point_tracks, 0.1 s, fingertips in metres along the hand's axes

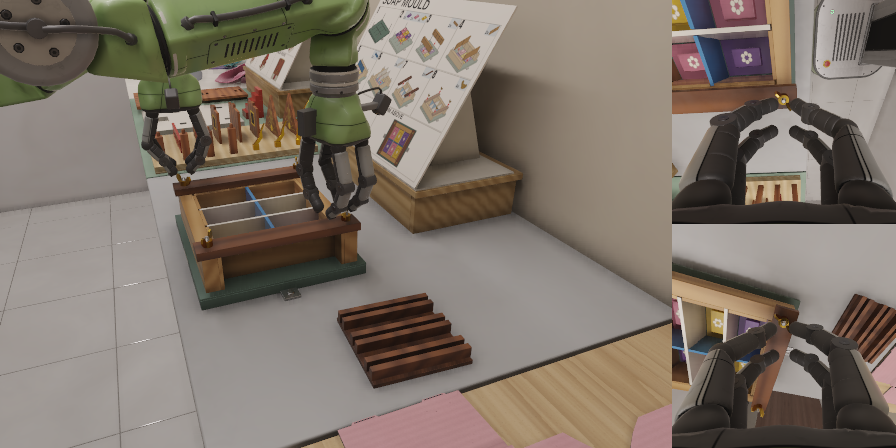R -1 -30 709, 1 89 45, 63 35 -69, 13, tips 18 -15 146, 18 14 146, -18 14 146, -18 -14 146. L -254 -100 851, 1 89 45, -96 14 -26, 12, tips 18 14 147, 18 -14 146, -18 -14 147, -18 14 147. Base. Camera 407, -1 -89 -45
0: (333.5, 114.3, 0.654)
1: (326.9, 197.4, 0.720)
2: (342.0, 205.1, 0.697)
3 thumb: (0.018, -0.015, 0.146)
4 index: (0.018, 0.014, 0.146)
5 middle: (-0.018, 0.014, 0.146)
6 ring: (-0.018, -0.014, 0.146)
10: (168.5, 87.7, 0.797)
11: (169.5, 162.9, 0.847)
12: (189.9, 160.7, 0.855)
13 thumb: (0.018, 0.014, 0.147)
14 index: (0.018, -0.014, 0.146)
15 middle: (-0.018, -0.014, 0.147)
16 ring: (-0.018, 0.014, 0.147)
base: (0.000, 0.000, 0.000)

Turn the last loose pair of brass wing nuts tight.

0: (333.6, 123.0, 0.662)
1: (328.2, 204.2, 0.728)
2: (340.5, 212.7, 0.704)
3 thumb: (0.019, -0.014, 0.146)
6 ring: (-0.018, -0.015, 0.146)
10: (172.4, 95.2, 0.803)
11: (173.1, 169.0, 0.855)
12: (193.3, 167.5, 0.860)
15 middle: (-0.018, -0.015, 0.147)
